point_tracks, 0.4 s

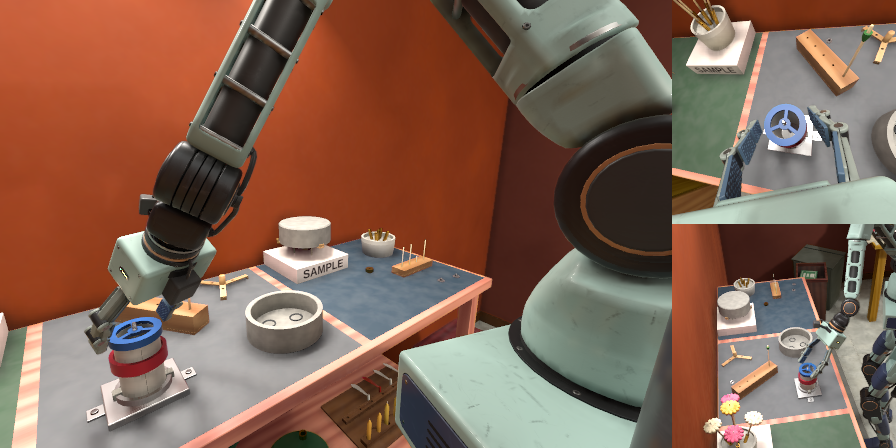R -294 145 474, -55 67 50, 50 -22 84, 82. Base. Camera 389, 1 -97 -26
0: (156.8, 274.0, 0.413)
1: (95.6, 340.3, 0.431)
2: (167.3, 306.7, 0.517)
base: (0.000, 0.000, 0.000)

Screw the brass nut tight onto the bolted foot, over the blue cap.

0: (155.9, 273.1, 0.413)
1: (94.8, 339.5, 0.431)
2: (166.5, 306.0, 0.516)
